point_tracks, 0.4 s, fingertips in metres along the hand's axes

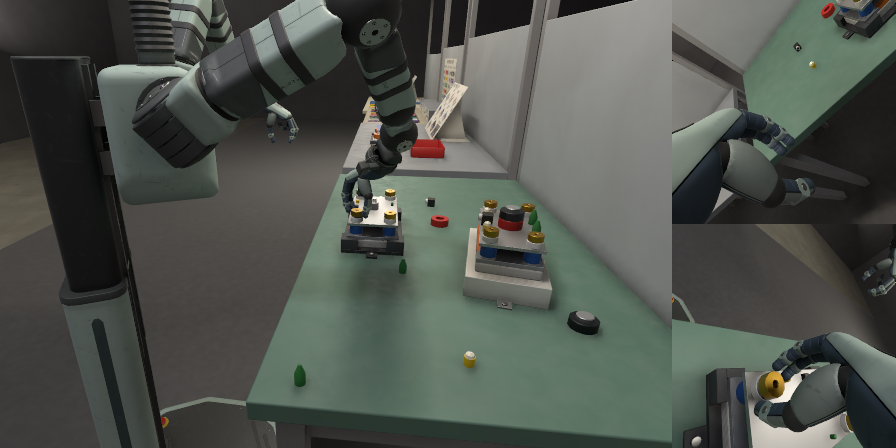R 47 -31 909, 0 93 37, -60 -30 74, 34, tips 12 16 104, 20 62 105, 5 62 105, -8 33 55. L -164 -257 1277, 0 93 37, -100 1 -2, 37, tips 12 -15 105, 20 -64 105, 5 -64 105, -8 -34 55. Base. Camera 1248, 1 -93 -37
0: (358.3, 153.8, 0.864)
1: (365.0, 212.3, 0.889)
2: (349.2, 205.5, 0.929)
3 thumb: (0.012, 0.016, 0.104)
4 index: (0.020, 0.062, 0.105)
5 middle: (0.005, 0.062, 0.105)
6 ring: (-0.008, 0.033, 0.055)
10: (278.9, 97.0, 1.233)
11: (271.3, 138.2, 1.276)
12: (290.2, 138.1, 1.278)
13 thumb: (0.012, -0.015, 0.105)
14 index: (0.020, -0.064, 0.105)
15 middle: (0.005, -0.064, 0.105)
16 ring: (-0.008, -0.034, 0.055)
base: (0.000, 0.000, 0.000)

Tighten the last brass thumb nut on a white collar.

0: (358.4, 153.8, 0.865)
1: (366.8, 209.1, 0.908)
2: (346.3, 208.5, 0.910)
3 thumb: (0.012, 0.021, 0.104)
4 index: (0.020, 0.057, 0.105)
5 middle: (0.005, 0.057, 0.105)
6 ring: (-0.008, 0.034, 0.055)
10: (278.8, 97.0, 1.234)
11: (271.3, 138.2, 1.277)
12: (290.2, 138.1, 1.278)
13 thumb: (0.012, -0.014, 0.105)
16 ring: (-0.008, -0.034, 0.054)
